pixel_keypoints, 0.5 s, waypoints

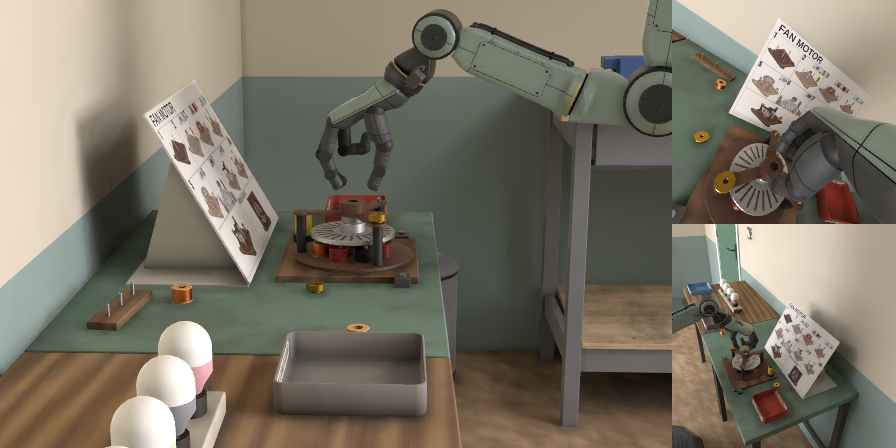R 32 -72 1786, 0 97 25, -96 -8 28, 37, tips 19 28 149, 30 84 150, 8 84 150, -13 48 80. Base. Camera 511, -1 -97 -25

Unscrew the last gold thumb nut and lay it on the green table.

R540345463559462462522457465t500500500i500500501r500500500 B500500500
